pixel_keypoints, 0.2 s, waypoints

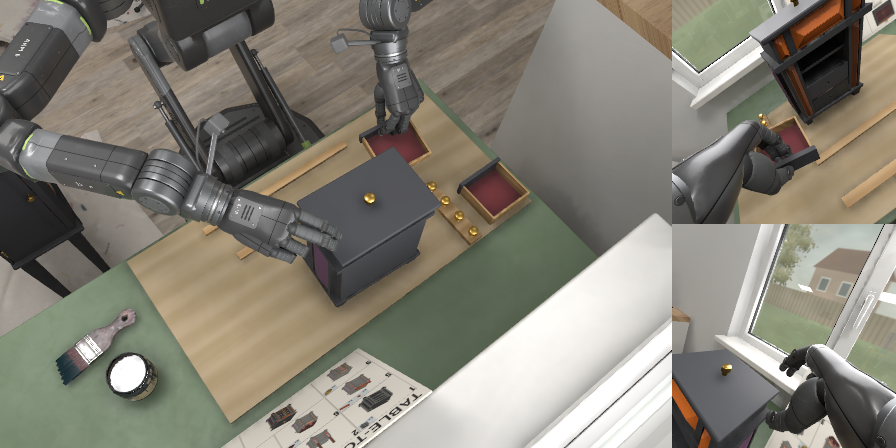R -33 15 877, 60 33 73, 71 20 -67, 60, tips 15 9 125, 24 84 125, 7 84 126, -10 40 66, -22 39 59. L 93 -194 1171, -16 46 87, -50 -80 33, 2, tips 15 -39 123, 24 -55 125, 5 -55 125, -10 -41 57, -21 -38 54. Base. Camera 1887, 1 -43 -90

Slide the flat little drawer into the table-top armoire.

R420471500458505502497523498t500500500i500500500m500500500r500500500l500500500 L537296484522355484526364485t504473487i496514493m500513493r500500499l501500500 B500500500
